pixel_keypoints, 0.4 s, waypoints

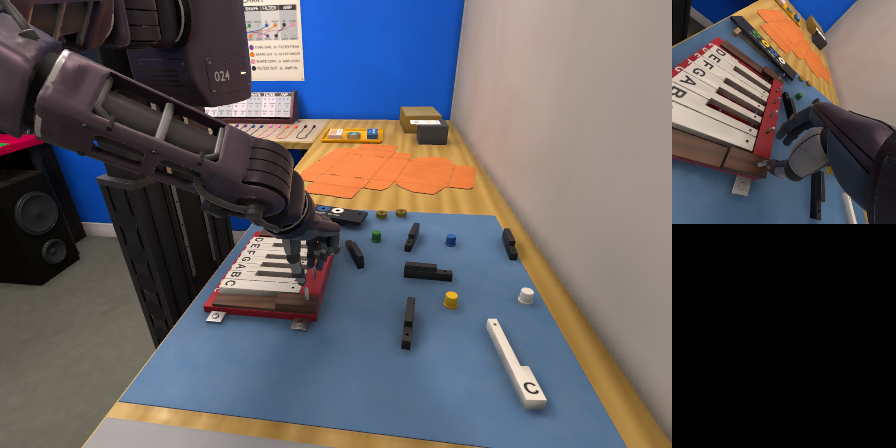R -40 67 525, 5 89 45, 41 -43 80, 28, tips 12 19 104, 20 59 105, 5 59 105, -8 34 54, -18 33 49. Base. Camera 374, -2 -89 -46

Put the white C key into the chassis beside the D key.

R541464430529595447553574428t500500500i500500500m500500500r500500501l500500500 B500500500
